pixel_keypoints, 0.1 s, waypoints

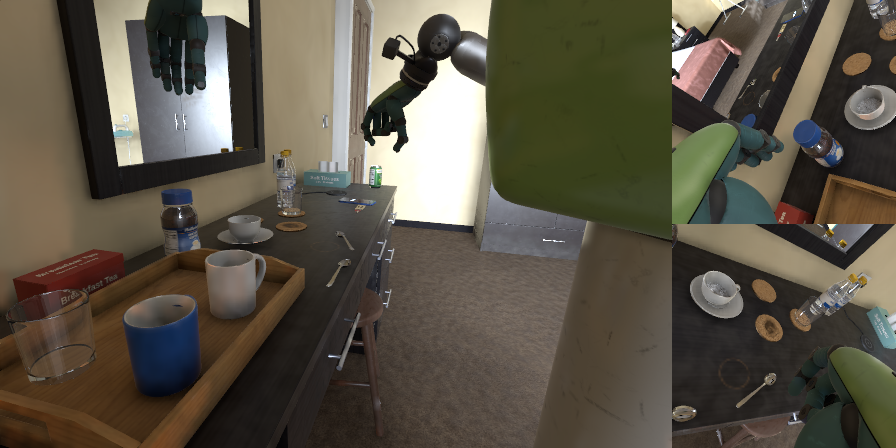R 101 -165 734, -2 95 30, -63 -25 74, 38, tips 15 8 119, 15 80 112, 6 44 75, -10 40 66, -21 39 60. L -232 -224 554, -2 96 28, 54 25 -80, 96, tips 15 12 123, 21 -106 124, 4 -106 125, -13 -107 122, -28 -104 102. Camera 324, 3 -96 -28

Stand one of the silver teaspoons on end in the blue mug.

R534337493538427514525423484t502520487i502486496m500499500r500500500l501500499 L349164500
